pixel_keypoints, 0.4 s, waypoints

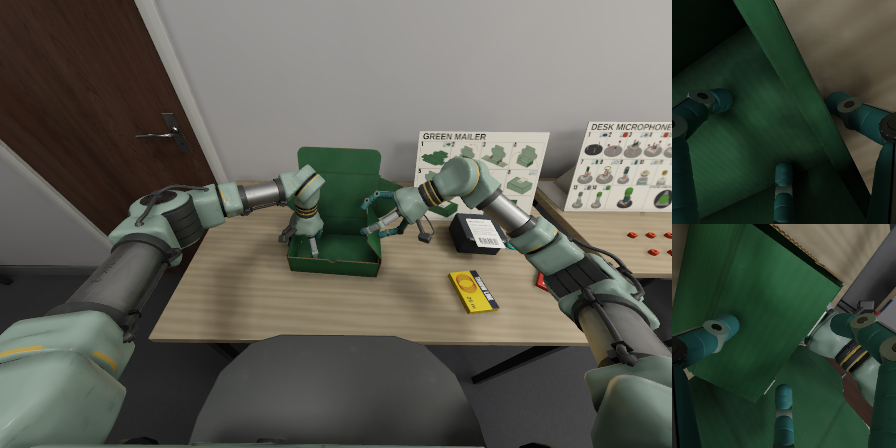R 95 -1 602, -75 42 52, -66 -57 -49, 88, tips 0 -51 147, 46 26 146, -45 26 147. L -93 69 710, -8 69 72, -99 -12 0, 90, tips 0 49 147, 47 -28 147, -47 -27 147. Base. Head 1 45. Camera 1375, 0 -70 -71

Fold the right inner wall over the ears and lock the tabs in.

R630471484585511468574478469t500510498i488493499m512494499 L470495510456532508484537509t500500500i490504500m508503500 B500500500 E500500
